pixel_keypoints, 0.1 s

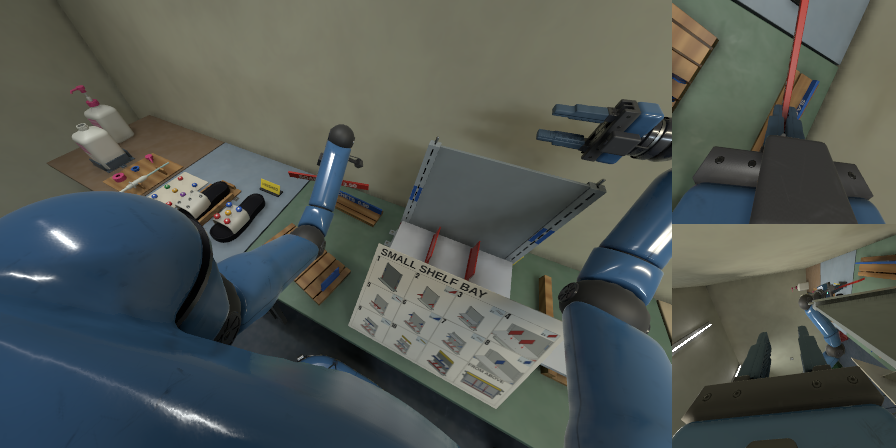R 429 -199 446, -86 -35 37, 8 62 78, 40. L -39 -173 855, -25 34 91, 27 -88 40, 7. Base. Camera 746, 0 -62 -79

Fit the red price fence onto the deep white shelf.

R797369492726326492706371493 L496403495490429493489433498 B484484501
